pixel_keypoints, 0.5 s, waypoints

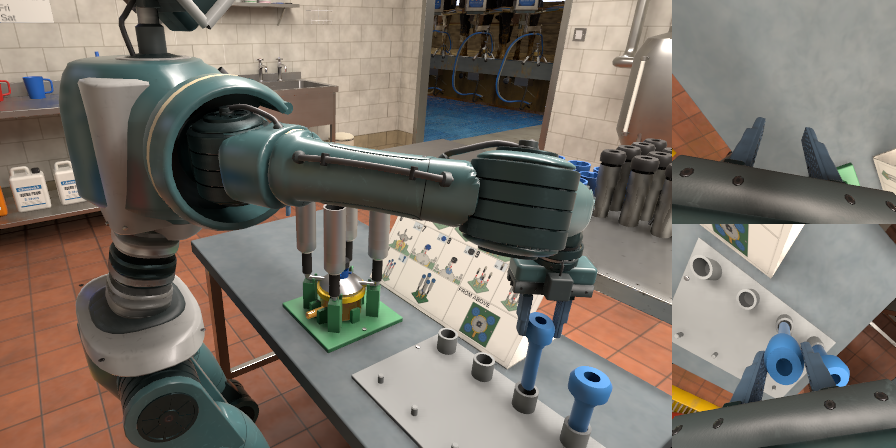R 322 164 722, 0 92 40, 99 4 -11, 42. L -159 -37 1244, -1 92 40, 100 4 -8, 46. Base. Camera 601, 1 -92 -40

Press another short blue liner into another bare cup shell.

R660395530632500528667502529 L439415500
